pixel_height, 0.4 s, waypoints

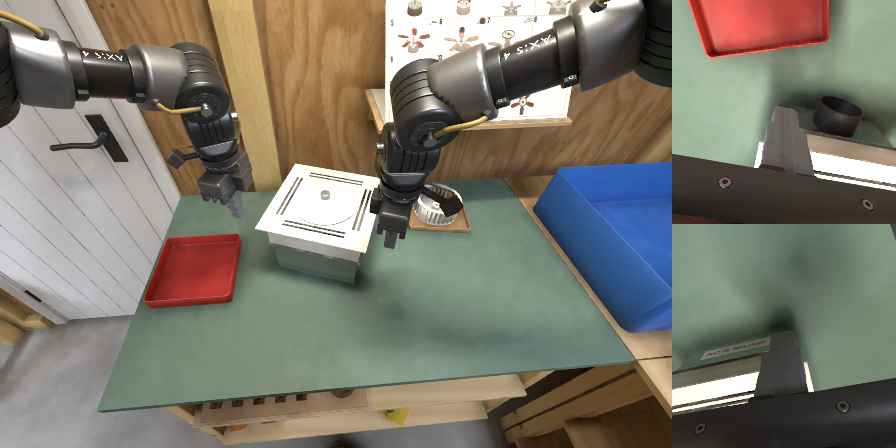R 105 453 378, 0 100 -1, -29 -1 -96, 0. L -212 461 468, 0 100 0, 27 0 96, 0. Base. Head 0 47. Camera 648, 0 73 68, 100 0 0

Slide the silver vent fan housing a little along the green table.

R381244158537498524500 L248216159517500459501 B500500500
